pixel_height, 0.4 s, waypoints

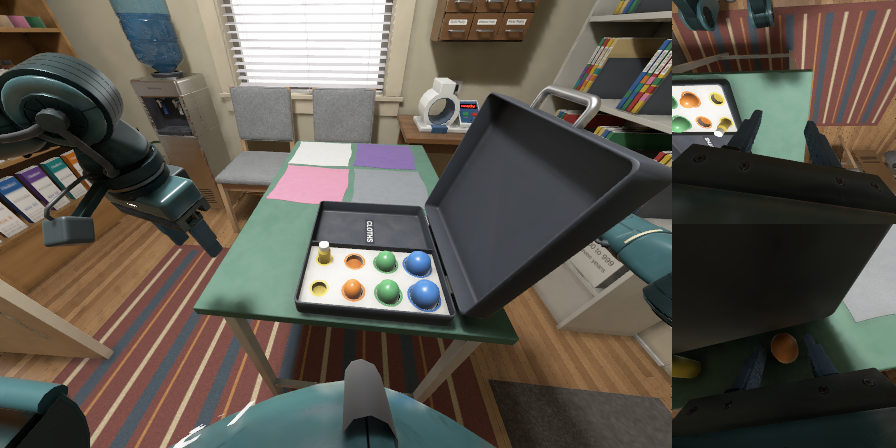R 315 391 452, -77 63 9, 12 0 99, 52. L -220 252 253, 5 98 17, -93 -1 35, 60. Base. Head 6 40. Camera 420, 0 65 76, 100 0 0

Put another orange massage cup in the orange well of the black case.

R455226029500500499496 B500500500
